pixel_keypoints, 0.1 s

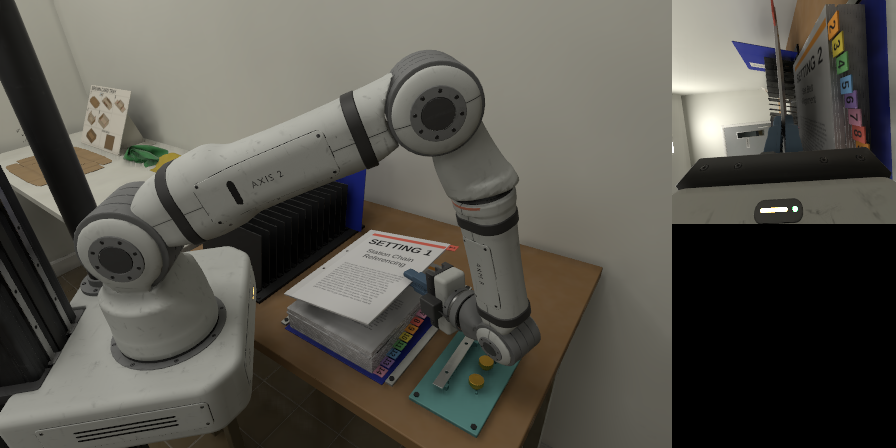R 145 103 814, -49 -27 83, 18 90 40, 4. Base. Camera 609, -8 -87 -49

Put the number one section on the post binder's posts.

R618621501573574503575585500 B500500500
